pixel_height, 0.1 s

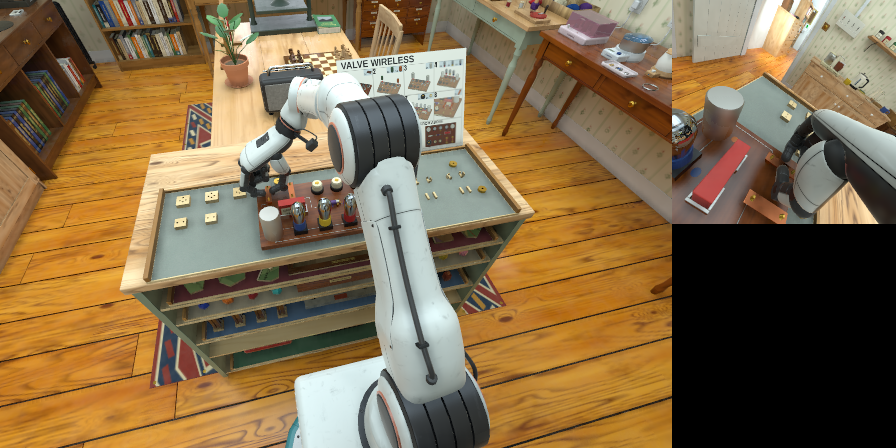R -194 634 627, -1 100 -5, -97 -2 -26, 0, tips 25 50 154, 26 80 156, 9 64 91, -14 61 81, -31 59 73. Base. Camera 673, 0 77 63, 100 0 0

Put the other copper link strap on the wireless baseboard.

R267194037t500499500i500501500m500500498r500499499l500501499 B500500500
